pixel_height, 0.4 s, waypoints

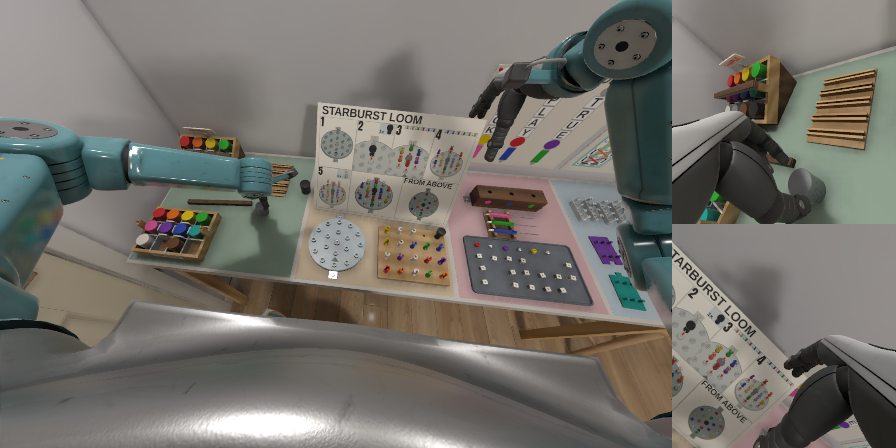R 271 272 351, 0 100 0, 11 0 99, 96, tips 15 -12 123, 21 106 124, 4 106 125. L -227 540 388, 0 100 0, 72 0 -70, 27, tips 15 -18 125, 15 -76 126, 7 -43 74. Base. Camera 603, 0 87 50, 100 0 0

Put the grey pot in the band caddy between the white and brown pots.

R483131331t500500500 L260204043500500500492t500494500i500506500m500500500 B500501500
